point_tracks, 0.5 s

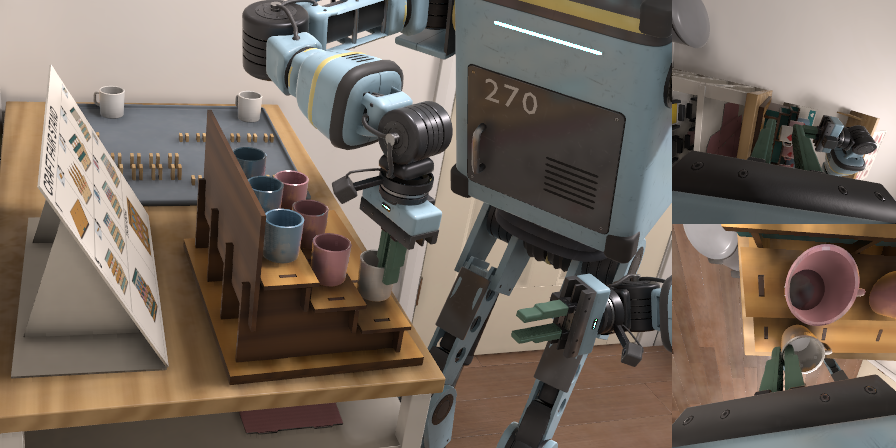R 70 65 1206, -13 86 49, -54 -48 69, 5. L 263 142 1243, -89 10 -44, 12 -88 -45, 24. Base. Camera 724, 12 -88 -46
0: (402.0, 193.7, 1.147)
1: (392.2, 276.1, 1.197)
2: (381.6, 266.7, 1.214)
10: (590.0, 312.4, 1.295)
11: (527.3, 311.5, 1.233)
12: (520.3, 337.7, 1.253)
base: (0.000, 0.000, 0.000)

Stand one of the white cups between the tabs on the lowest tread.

0: (400.3, 200.5, 1.153)
1: (389.7, 281.6, 1.204)
2: (380.9, 274.0, 1.218)
10: (590.0, 312.4, 1.295)
11: (527.2, 311.4, 1.233)
12: (520.3, 337.7, 1.253)
